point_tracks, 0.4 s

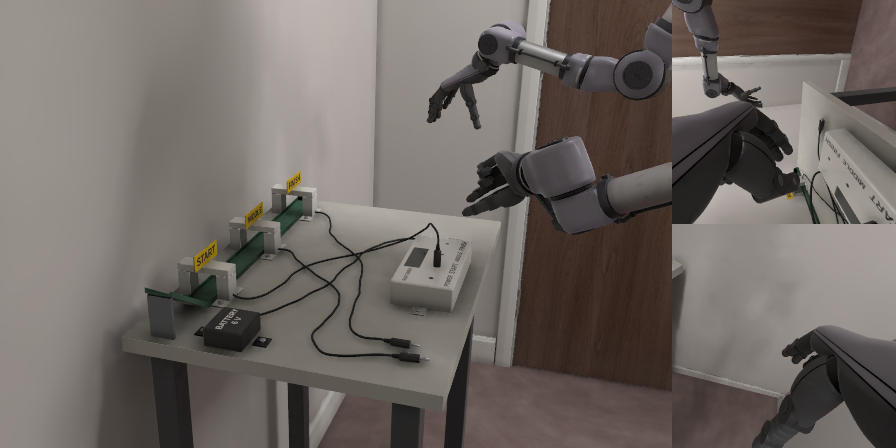R 278 -243 1749, 0 93 37, -81 -22 54, 96, tips 15 -12 123, 26 105 124, 5 106 125, -16 106 122, -40 102 103. L 229 -30 1233, -71 41 57, -44 39 -81, 23, tips 15 -28 124, 22 -66 125, 5 -66 125, -11 -40 66, -27 -37 59. Base. Camera 556, 0 -93 -37
0: (456.4, 68.3, 1.705)
1: (475.9, 123.3, 1.718)
2: (431.4, 116.3, 1.781)
3: (0.015, -0.012, 0.123)
4: (0.026, 0.105, 0.124)
5: (0.005, 0.106, 0.125)
6: (-0.016, 0.106, 0.122)
7: (-0.040, 0.102, 0.103)
10: (535.8, 172.8, 1.164)
11: (469.3, 209.9, 1.216)
12: (476.8, 200.3, 1.251)
13: (0.015, -0.028, 0.124)
14: (0.022, -0.066, 0.125)
15: (0.005, -0.066, 0.125)
16: (-0.011, -0.040, 0.066)
17: (-0.027, -0.037, 0.059)
base: (0.000, 0.000, 0.000)

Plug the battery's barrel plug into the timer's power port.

0: (456.3, 68.3, 1.705)
1: (475.8, 123.3, 1.718)
2: (431.3, 116.3, 1.781)
10: (509.2, 145.2, 1.212)
11: (462.7, 200.7, 1.262)
12: (469.6, 191.8, 1.297)
13: (0.015, -0.027, 0.124)
15: (0.005, -0.066, 0.126)
16: (-0.012, -0.040, 0.066)
